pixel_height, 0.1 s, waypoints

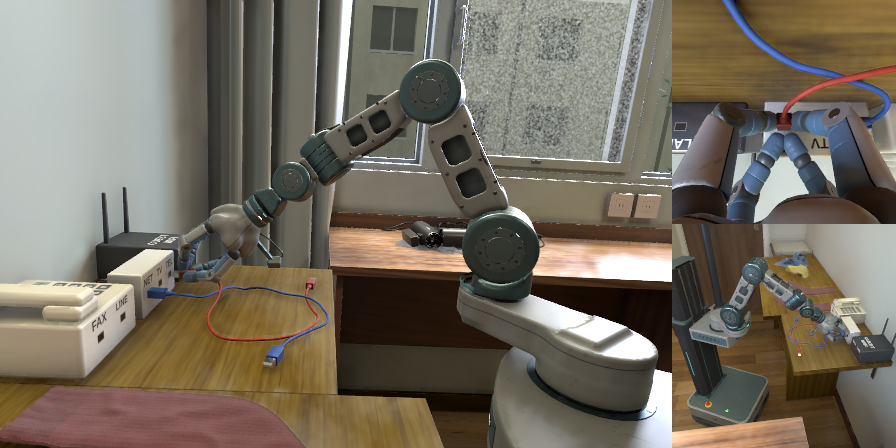R -268 266 766, -76 65 -3, -43 -54 -72, 12, tips 0 -21 156, 21 0 156, 0 10 152, -10 0 152. Base. Camera 321, 1 21 98, 100 -6 0

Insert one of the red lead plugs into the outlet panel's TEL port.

R184265054499502499489t500511495i482500491m500494497r506500497 B500500500
